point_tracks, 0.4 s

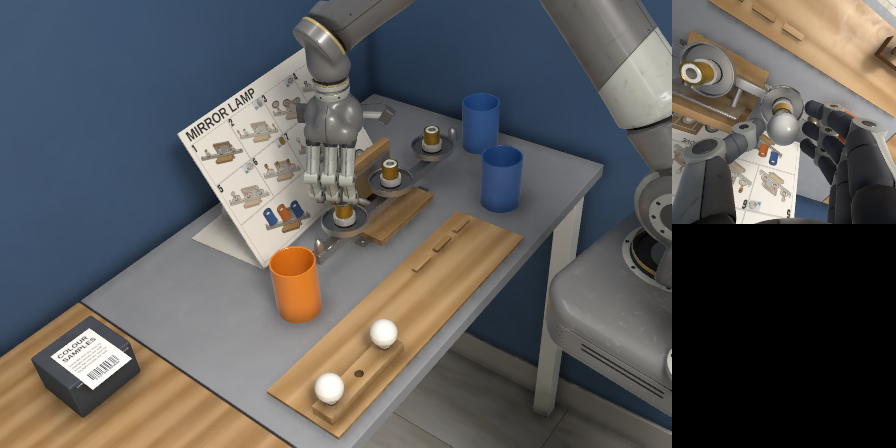R 9 -76 1342, 9 80 60, -24 60 -76, 50, tips 0 -38 176, 30 35 178, 0 35 178, -30 36 178. Base. Camera 948, -9 -78 -62
0: (334.1, 121.9, 1.270)
1: (344.5, 170.2, 1.369)
2: (335.2, 191.8, 1.315)
3: (0.000, -0.038, 0.176)
4: (0.030, 0.035, 0.178)
5: (0.000, 0.035, 0.178)
6: (-0.030, 0.036, 0.178)
base: (0.000, 0.000, 0.000)

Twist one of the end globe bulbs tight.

0: (334.3, 122.0, 1.271)
1: (343.7, 173.7, 1.360)
2: (336.2, 188.4, 1.324)
3: (0.000, -0.028, 0.174)
4: (0.030, 0.029, 0.178)
5: (0.000, 0.030, 0.177)
6: (-0.030, 0.030, 0.178)
